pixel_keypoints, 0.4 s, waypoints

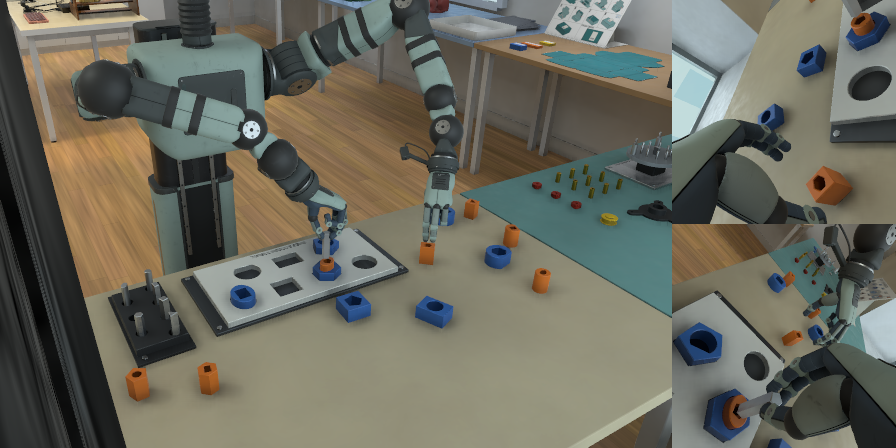R -18 17 1172, -1 87 49, 91 -20 37, 7, tips 12 29 104, 20 49 105, 5 48 105, -9 33 51. L 195 8 1257, -1 87 49, 19 -48 86, 60, tips 13 -3 104, 20 -76 105, 5 -76 105, -8 -34 55. Base. Camera 698, 1 -87 -49

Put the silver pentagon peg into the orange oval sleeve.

R489434502485518504495515502t500506498i499498499m500498499r500500500 L597444510593509504591532516t500493500i500511500m500511500r500500500 B500499500
